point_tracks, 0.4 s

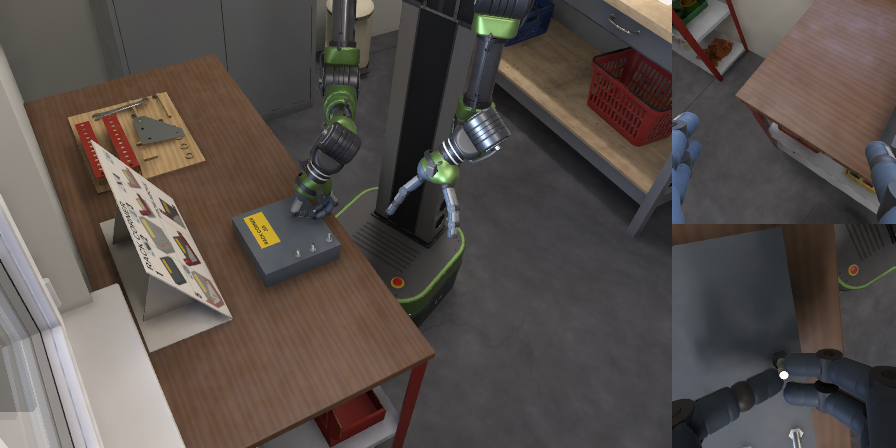R -52 -21 1578, 1 61 79, 91 -33 24, 0, tips 0 -9 130, 12 8 131, -12 6 130. L 187 -9 1386, -29 94 17, -85 -34 40, 126, tips 0 75 145, 12 -74 147, -12 -74 147. Base. Camera 1229, 4 -67 -74
0: (312.1, 182.7, 1.483)
1: (310.4, 215.9, 1.575)
2: (317.8, 213.2, 1.580)
3: (0.000, -0.009, 0.130)
4: (0.012, 0.008, 0.131)
5: (-0.012, 0.006, 0.130)
10: (438.5, 166.3, 1.366)
11: (391.1, 207.9, 1.415)
12: (451.9, 230.3, 1.357)
13: (0.000, 0.075, 0.145)
14: (0.012, -0.074, 0.147)
15: (-0.012, -0.074, 0.147)
base: (0.000, 0.000, 0.000)

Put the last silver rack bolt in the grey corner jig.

0: (311.8, 184.3, 1.487)
1: (310.1, 217.3, 1.579)
2: (317.5, 214.7, 1.584)
3: (0.000, -0.008, 0.129)
4: (0.012, 0.004, 0.128)
5: (-0.012, 0.007, 0.130)
10: (438.4, 166.2, 1.366)
11: (391.0, 207.8, 1.415)
12: (451.8, 230.2, 1.357)
